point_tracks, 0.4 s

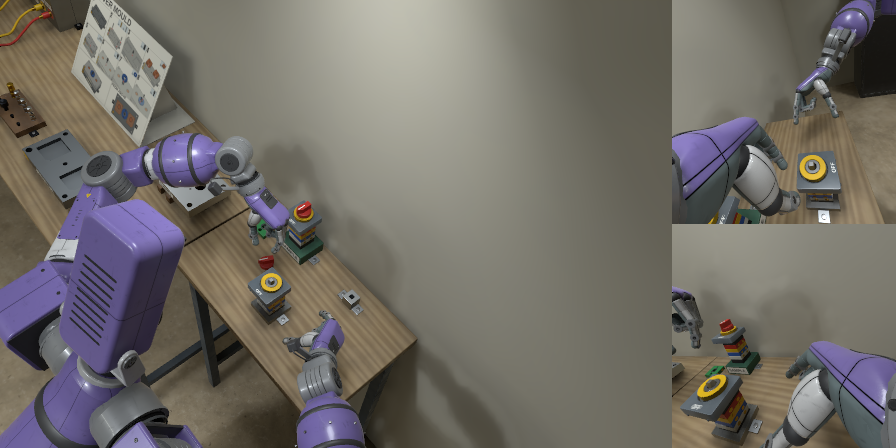R -67 230 1312, -55 -3 83, 73 -50 46, 62, tips 15 -6 124, 15 99 126, 6 44 74, -10 40 66. L -161 47 1349, -18 74 64, -91 -37 18, 18, tips 15 -23 125, 15 -70 126, 7 -43 74, -10 -40 66. Base. Camera 1310, 9 -60 -80
0: (334.7, 336.8, 1.212)
1: (290.9, 337.2, 1.293)
2: (318.8, 315.9, 1.331)
3: (0.015, -0.006, 0.124)
4: (0.015, 0.099, 0.126)
5: (0.006, 0.044, 0.074)
6: (-0.010, 0.040, 0.066)
10: (270.3, 203.4, 1.272)
11: (257.1, 240.4, 1.352)
12: (272.1, 246.7, 1.346)
13: (0.015, -0.023, 0.125)
14: (0.015, -0.070, 0.126)
15: (0.007, -0.043, 0.074)
16: (-0.010, -0.040, 0.066)
base: (0.000, 0.000, 0.000)

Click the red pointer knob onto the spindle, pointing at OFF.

0: (334.7, 336.9, 1.212)
1: (290.9, 337.3, 1.293)
2: (318.8, 316.0, 1.331)
4: (0.014, 0.099, 0.126)
6: (-0.010, 0.041, 0.066)
10: (259.7, 206.9, 1.268)
11: (254.7, 235.1, 1.368)
12: (266.5, 243.1, 1.358)
13: (0.015, -0.026, 0.124)
14: (0.015, -0.068, 0.126)
15: (0.007, -0.044, 0.073)
16: (-0.010, -0.039, 0.066)
